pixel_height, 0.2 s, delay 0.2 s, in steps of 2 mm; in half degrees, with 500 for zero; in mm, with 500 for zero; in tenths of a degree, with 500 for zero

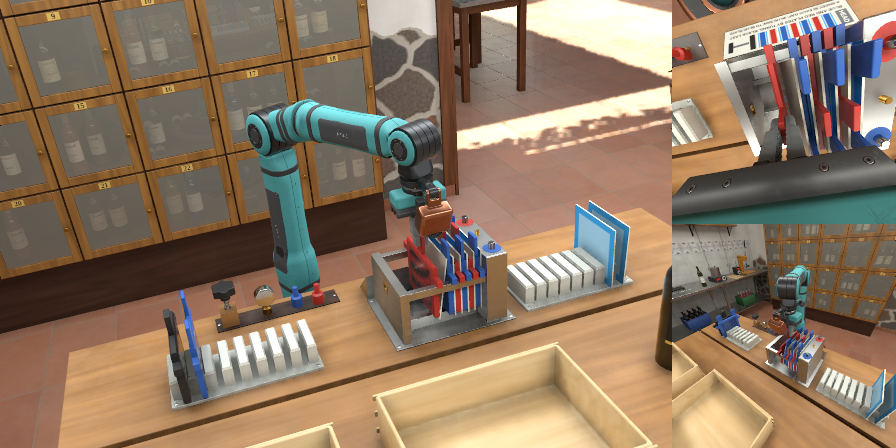R 99 732 1287, 0 100 0, 96 0 27, 8. Base. Camera 1829, -5 46 88, 99 12 0

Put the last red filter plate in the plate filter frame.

R427237548500500500493 B500500500
